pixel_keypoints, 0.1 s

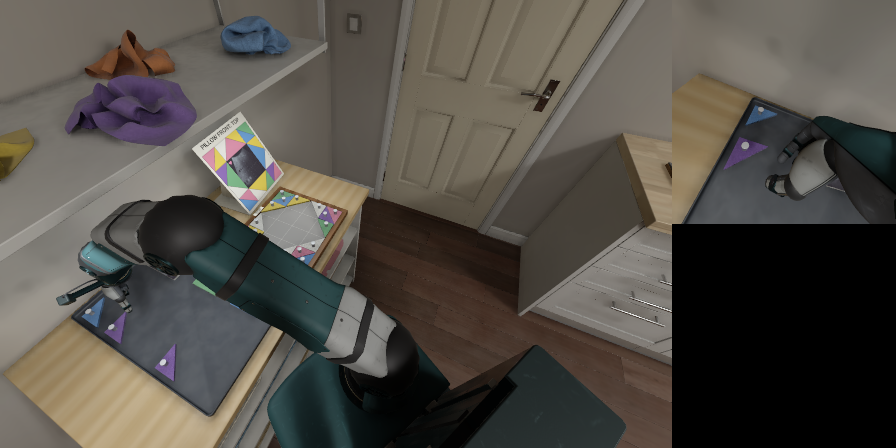R -555 211 705, 3 86 51, -72 -34 61, 12, tips 16 28 125, 15 65 125, 7 43 74. Base. Camera 769, 0 -65 -76

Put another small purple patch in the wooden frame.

R248584493272639495270632488t500500500i500500500m500500499 B500500500
